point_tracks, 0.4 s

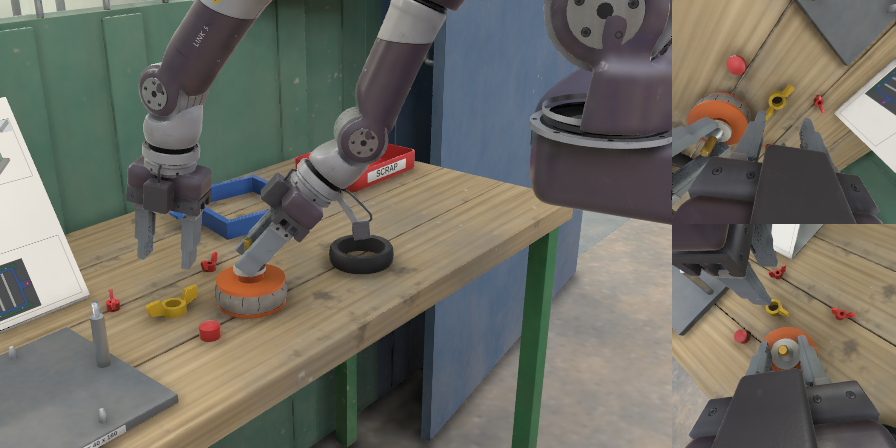R -118 44 1059, -67 71 22, -10 -38 92, 39. L -222 37 1030, -13 89 44, -97 -21 13, 50. Base. Camera 1312, -1 -92 -38
0: (306.4, 192.0, 1.033)
1: (247.5, 265.2, 1.032)
2: (247.7, 246.7, 1.087)
10: (169.6, 166.9, 0.977)
11: (141.3, 245.1, 1.035)
12: (191.3, 256.6, 1.026)
base: (0.000, 0.000, 0.000)

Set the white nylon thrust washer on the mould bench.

0: (306.2, 187.5, 1.030)
1: (247.0, 259.3, 1.033)
2: (247.2, 243.9, 1.079)
10: (169.4, 166.8, 0.977)
11: (141.0, 245.0, 1.035)
12: (191.0, 256.4, 1.026)
